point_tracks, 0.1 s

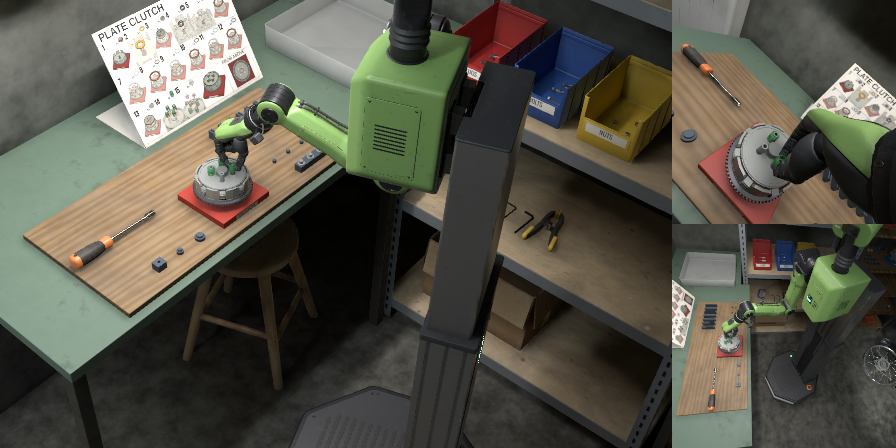R -232 -136 2092, -4 71 70, -90 -33 28, 3, tips 15 34 125, 15 60 126, 7 45 64, -10 43 57. Base. Camera 2317, 4 -73 -69
0: (229.4, 120.5, 2.008)
1: (236.2, 164.3, 2.089)
2: (227.1, 161.1, 2.095)
3: (0.015, 0.034, 0.125)
4: (0.015, 0.060, 0.126)
5: (0.007, 0.045, 0.064)
6: (-0.010, 0.043, 0.057)
base: (0.000, 0.000, 0.000)

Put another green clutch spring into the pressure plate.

0: (229.3, 120.6, 2.008)
1: (235.6, 164.1, 2.089)
2: (227.7, 161.3, 2.095)
3: (0.015, 0.035, 0.124)
4: (0.015, 0.059, 0.125)
6: (-0.010, 0.042, 0.057)
